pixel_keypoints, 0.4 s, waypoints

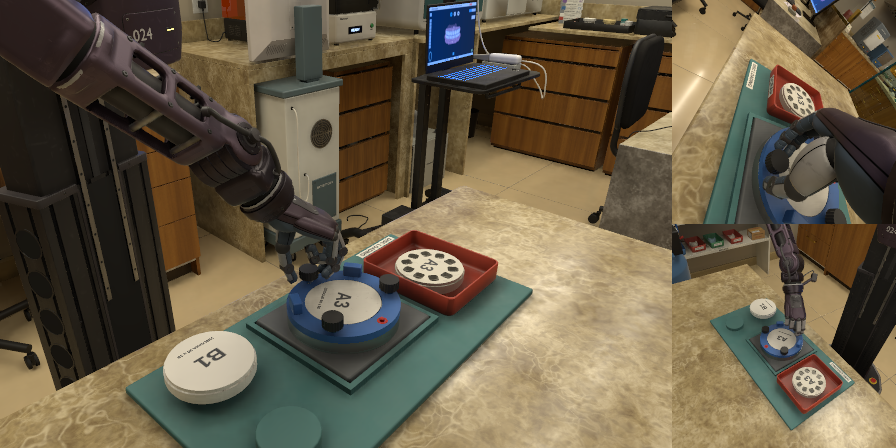R -35 60 683, -1 90 44, 92 -16 36, 30, tips 12 18 105, 20 61 106, 6 61 105, -9 34 56, -18 33 50. Base. Camera 427, 0 -89 -45

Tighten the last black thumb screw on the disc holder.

R472439499462567517482570486t500509499i499491499m499494499l500500500 B500500500
